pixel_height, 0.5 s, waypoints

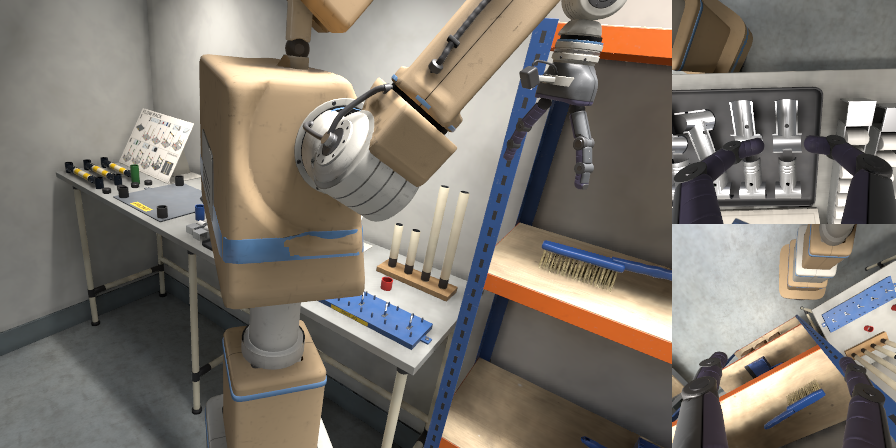R 337 138 642, 0 100 0, -34 0 94, 126, tips 0 -74 146, 0 74 147. L -312 608 1294, 0 100 -1, -81 1 58, 40, tips 0 29 130, 0 -28 130. Base. Camera 670, 4 39 92, 99 -10 0

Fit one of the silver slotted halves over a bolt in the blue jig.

R542164532500500500500 L223242011501502501500t500500500i500500500 B500500500
